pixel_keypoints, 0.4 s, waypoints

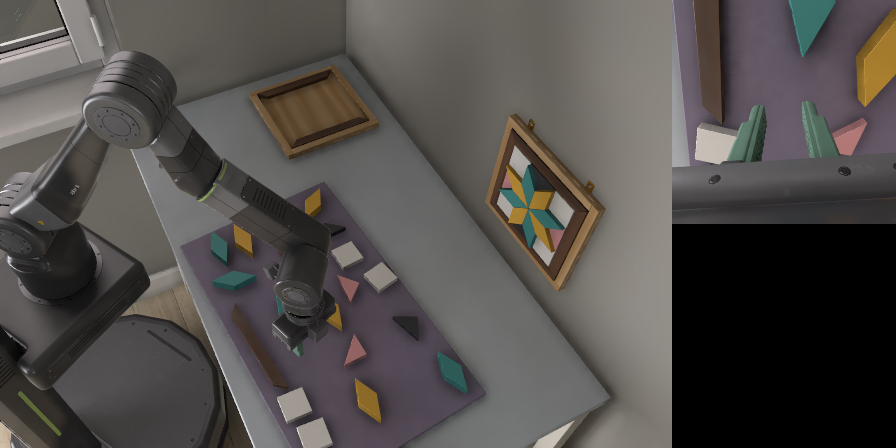R -55 219 1221, 0 60 80, 70 -57 43, 32. Base. Camera 1169, 0 -60 -80

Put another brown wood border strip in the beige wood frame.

R467626501460687501480660500 B541570397
